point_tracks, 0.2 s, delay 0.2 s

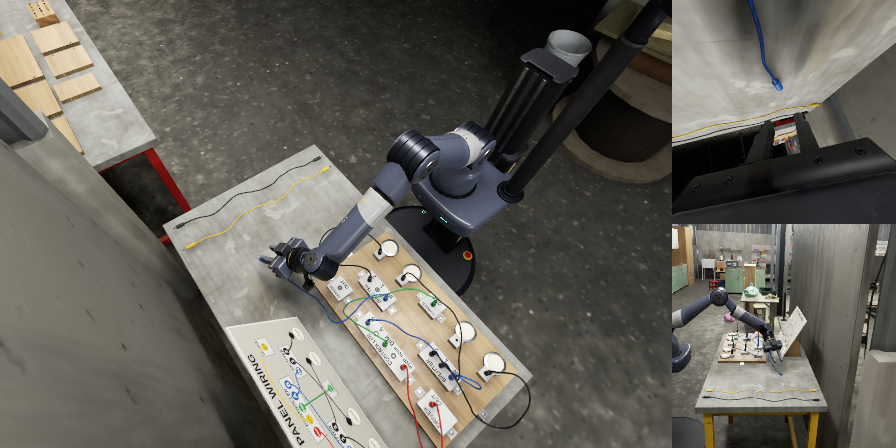R -196 87 1010, -71 -6 70, -53 70 -48, 31. Base. Camera 1008, 3 -50 -87
0: (294.0, 258.0, 0.926)
1: (273.7, 246.4, 1.022)
2: (262.9, 259.2, 0.998)
base: (0.000, 0.000, 0.000)

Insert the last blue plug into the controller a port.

0: (291.0, 262.0, 0.968)
1: (270.3, 249.9, 1.060)
2: (260.8, 263.2, 1.037)
